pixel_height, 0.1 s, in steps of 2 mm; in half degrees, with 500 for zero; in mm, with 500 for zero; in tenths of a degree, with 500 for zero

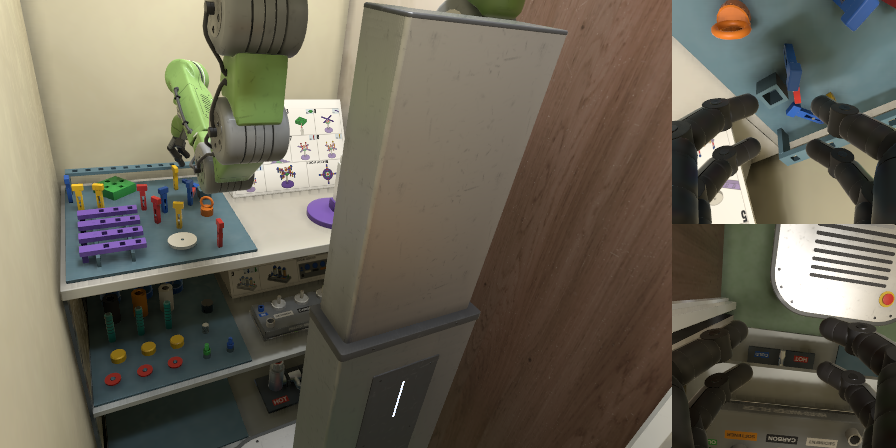R 176 804 937, 10 98 -18, -80 -3 -60, 50, tips 18 -33 147, 18 33 147, -18 33 147, -18 -33 147. L -328 477 1104, -7 94 34, -99 -9 6, 36, tips 18 26 147, 18 -26 146, -18 -26 146, -18 26 146. Base. Camera 1469, 6 49 87, 99 -13 0

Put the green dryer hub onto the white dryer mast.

R360310332500500500501i500500500m500500500r500499500 L171163488503457503501t500501500i500499500m500500500r500500500 B500500500
